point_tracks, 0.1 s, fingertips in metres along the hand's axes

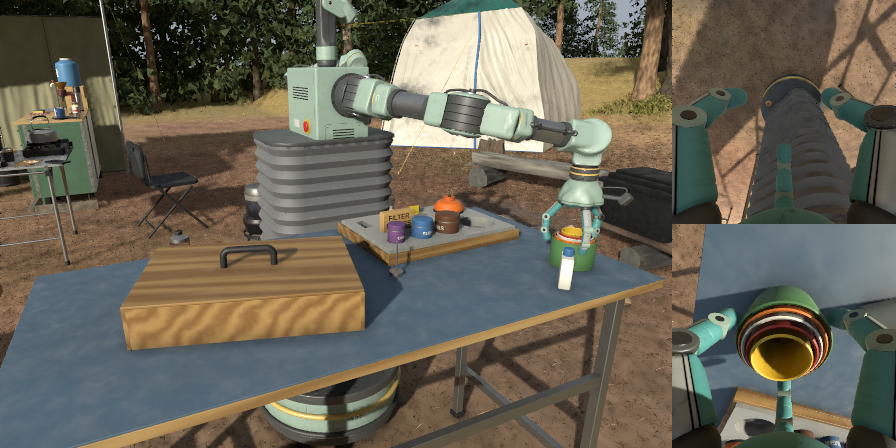R 565 38 1121, 2 95 32, -93 13 -34, 100, tips 0 -58 147, 50 29 146, -51 30 147. L 85 -430 1980, 2 95 32, 99 -5 10, 85, tips 0 51 147, 44 -26 146, -44 -25 147. Base. Camera 462, -2 -95 -32
0: (580.7, 190.0, 1.083)
1: (592.0, 235.5, 1.141)
2: (553.7, 242.8, 1.100)
3 thumb: (0.000, -0.058, 0.147)
4 index: (0.050, 0.029, 0.146)
5 middle: (-0.051, 0.030, 0.147)
10: (355.3, 90.7, 1.941)
11: (367.7, 120.1, 1.985)
12: (342.8, 120.8, 1.975)
13 thumb: (0.000, 0.051, 0.147)
14 index: (0.044, -0.026, 0.146)
15 middle: (-0.044, -0.025, 0.147)
base: (0.000, 0.000, 0.000)

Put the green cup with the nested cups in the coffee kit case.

0: (580.7, 190.0, 1.083)
1: (591.1, 235.7, 1.140)
2: (554.7, 242.6, 1.101)
3 thumb: (0.000, -0.057, 0.147)
4 index: (0.045, 0.026, 0.146)
5 middle: (-0.047, 0.027, 0.147)
10: (355.3, 90.7, 1.941)
11: (367.8, 120.1, 1.985)
12: (342.8, 120.8, 1.975)
